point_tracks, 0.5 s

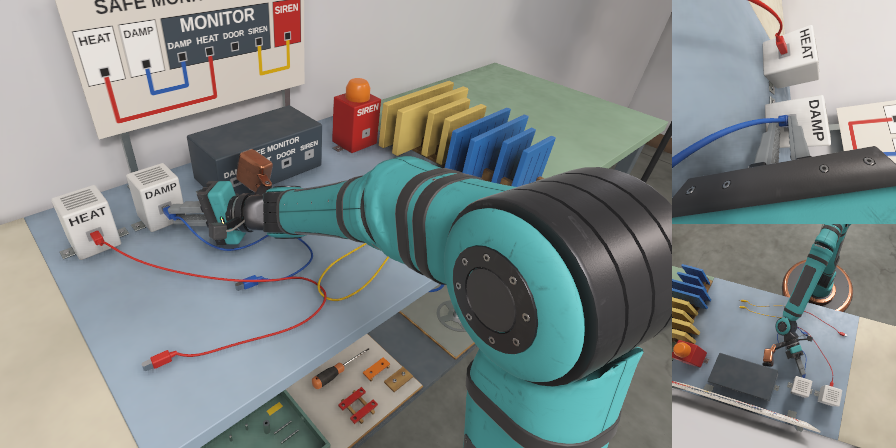R -297 -19 866, -95 1 30, -18 -82 -55, 14. Camera 579, 4 -78 -62
0: (234.1, 212.2, 0.830)
1: (180.8, 220.4, 0.875)
2: (174.3, 205.6, 0.857)

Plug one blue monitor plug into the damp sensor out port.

0: (230.2, 211.5, 0.835)
1: (177.1, 218.2, 0.879)
2: (171.9, 206.7, 0.865)
